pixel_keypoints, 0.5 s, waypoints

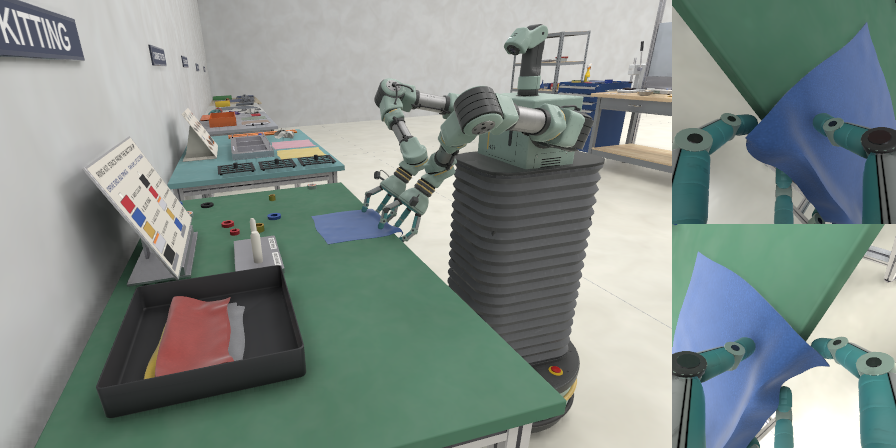R 131 -32 1399, -57 80 17, 79 49 38, 62, tips 0 -40 147, 33 19 147, -33 19 147. L 172 24 1249, -58 80 16, -79 -49 -37, 62, tips 0 40 147, 32 -19 147, -34 -20 147. Base. Camera 481, -5 -93 -37

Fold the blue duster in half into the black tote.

R559439499532475501546488497t500510500i492496500m507495500 L580460499549499502564515496t500490500i492504500m510506500 B500500500
